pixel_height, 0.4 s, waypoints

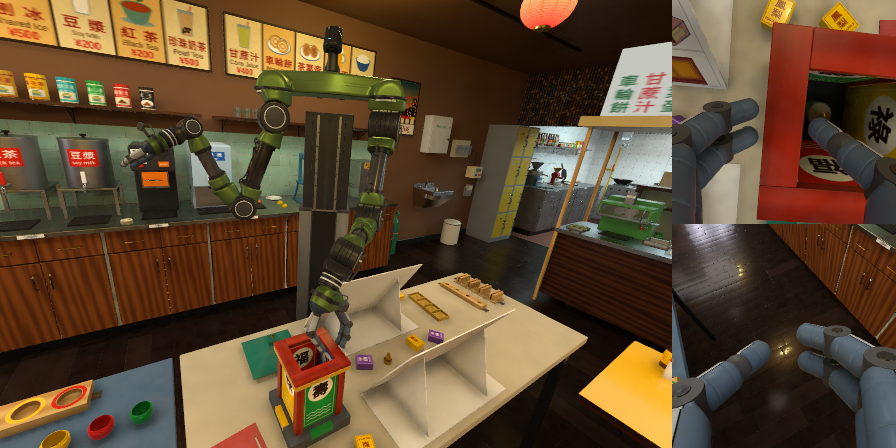R -708 151 987, -82 56 -10, -12 0 99, 20, tips 0 -19 146, 12 18 146, -12 18 146. L 24 520 592, 16 94 -29, -86 -1 -51, 37, tips 0 27 145, 12 -27 146, -12 -26 146. Base. Camera 722, 2 31 95, 100 -7 0

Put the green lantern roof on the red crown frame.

R128162571500500500499t500500500i500500500m500500500 L327325249500499500513t500507500i500494500m500494500 B500500500
